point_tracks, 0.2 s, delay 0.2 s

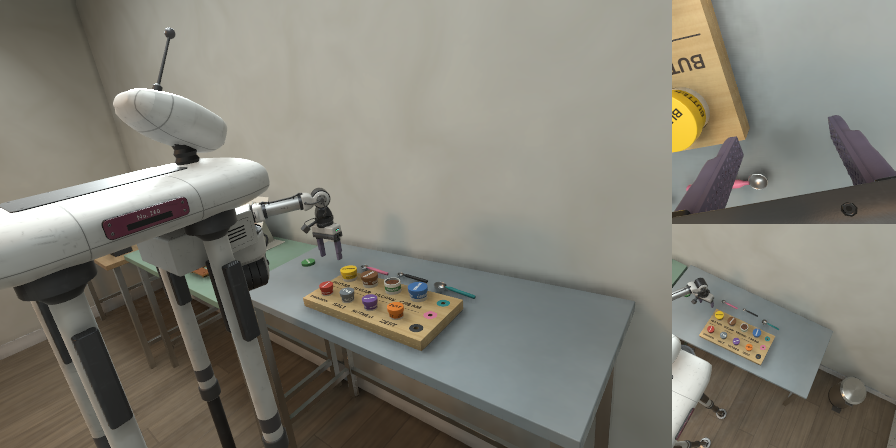R -19 116 1448, 17 94 30, -73 -9 68, 75. Base. Camera 649, -16 -94 -31
0: (324.4, 223.8, 1.412)
1: (339.4, 255.5, 1.416)
2: (321.2, 251.9, 1.481)
base: (0.000, 0.000, 0.000)

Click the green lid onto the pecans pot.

0: (312.1, 223.5, 1.498)
1: (326.3, 253.3, 1.502)
2: (309.6, 250.0, 1.566)
